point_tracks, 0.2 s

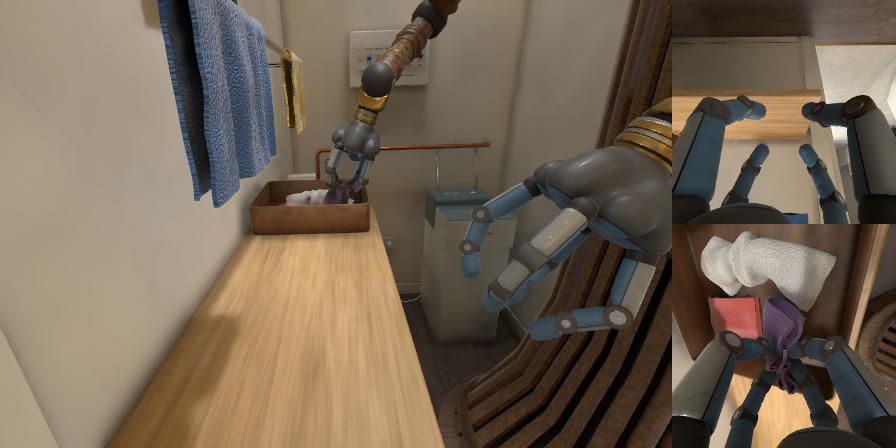R 13 -96 909, -31 88 35, 66 47 -59, 22, tips 0 -23 177, 17 2 176, 2 19 176, -23 1 179. L 193 78 379, -55 77 31, 58 63 -52, 70, tips 0 45 179, 45 0 179, 0 -45 179, -45 0 179. Base. Camera 1202, -3 -93 -36
0: (354.8, 144.5, 0.868)
1: (334.6, 184.3, 0.922)
2: (345.2, 190.6, 0.897)
3: (0.000, -0.023, 0.177)
4: (0.017, 0.002, 0.176)
5: (0.002, 0.019, 0.176)
6: (-0.023, 0.001, 0.179)
10: (590.9, 208.7, 0.342)
11: (542.5, 323.8, 0.356)
12: (474.7, 264.8, 0.403)
13: (0.000, 0.045, 0.179)
14: (0.045, 0.000, 0.179)
15: (0.000, -0.045, 0.179)
16: (-0.045, 0.000, 0.179)
base: (0.000, 0.000, 0.000)

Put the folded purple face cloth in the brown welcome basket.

0: (354.2, 148.9, 0.871)
1: (337.2, 189.9, 0.922)
2: (343.9, 193.8, 0.906)
3: (0.000, -0.019, 0.176)
4: (0.015, 0.000, 0.175)
5: (0.000, 0.016, 0.175)
6: (-0.015, 0.000, 0.175)
10: (591.1, 208.7, 0.342)
11: (542.6, 323.9, 0.356)
12: (474.7, 264.7, 0.403)
14: (0.044, 0.000, 0.179)
15: (0.000, -0.044, 0.179)
16: (-0.044, 0.000, 0.179)
